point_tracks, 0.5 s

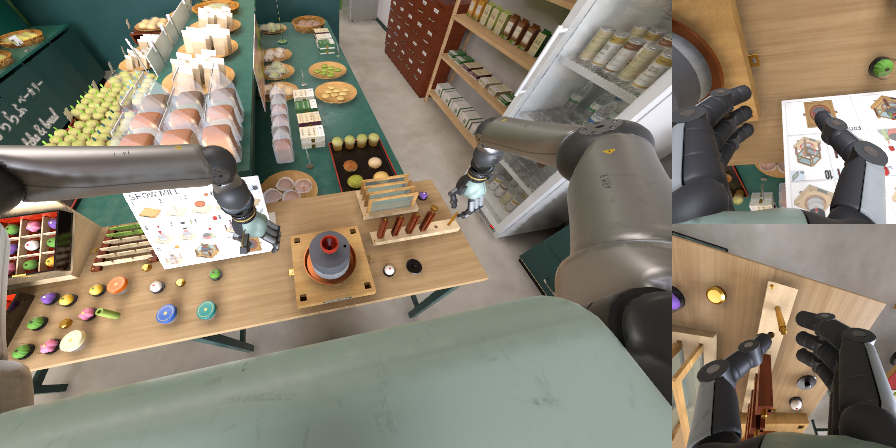R 463 -58 839, 7 64 77, 51 64 -57, 25, tips 0 -23 145, 23 21 146, 0 20 146, -23 20 146. L -233 59 698, 0 56 83, -100 1 -1, 67, tips 0 43 145, 23 -41 146, 0 -42 147, -23 -41 146. Base. Camera 803, 0 -55 -84
0: (471.5, 182.8, 0.747)
1: (453.7, 204.0, 0.852)
2: (463.8, 211.3, 0.826)
3: (0.000, -0.023, 0.145)
4: (0.023, 0.021, 0.146)
5: (0.000, 0.020, 0.146)
6: (-0.023, 0.020, 0.146)
10: (247.5, 220.2, 0.598)
11: (246.1, 242.1, 0.697)
12: (274.0, 241.8, 0.698)
13: (0.000, 0.043, 0.145)
14: (0.023, -0.041, 0.146)
15: (0.000, -0.042, 0.147)
16: (-0.023, -0.041, 0.146)
base: (0.000, 0.000, 0.000)

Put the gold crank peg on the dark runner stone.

0: (467.2, 189.8, 0.773)
1: (451.4, 210.2, 0.875)
2: (459.1, 216.0, 0.855)
3: (0.000, -0.019, 0.145)
4: (0.023, 0.017, 0.146)
5: (0.000, 0.015, 0.146)
6: (-0.023, 0.016, 0.146)
10: (247.6, 220.1, 0.598)
11: (246.1, 242.1, 0.698)
12: (274.1, 241.8, 0.698)
14: (0.023, -0.041, 0.147)
16: (-0.023, -0.041, 0.147)
